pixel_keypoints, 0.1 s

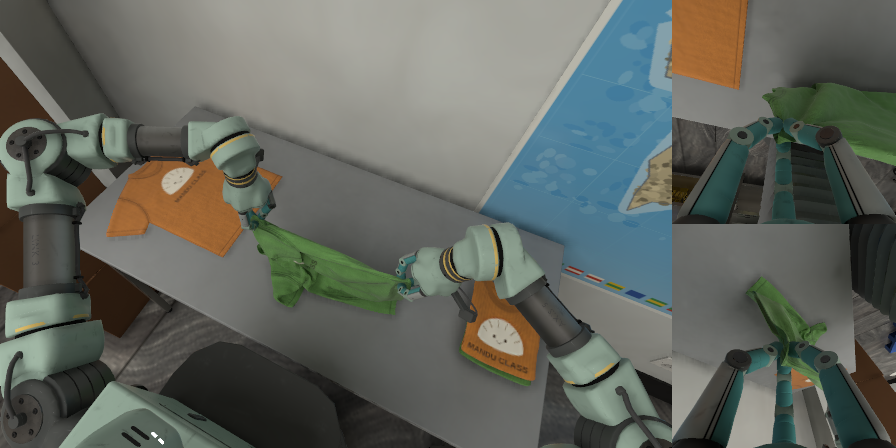R 142 119 705, -35 33 87, -93 -9 -35, 1, tips 0 -8 147, 7 5 148, -8 5 147. L -180 -13 780, -2 51 86, 94 -28 19, 2, tips 0 7 147, 7 -5 148, -10 -6 146. Base. Camera 888, 3 -53 -85

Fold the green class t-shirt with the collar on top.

R610563441583582459561581444t500525483i469481473m529483475 L403432448427478460405487454t500477485i470518473m527517477 B500500500
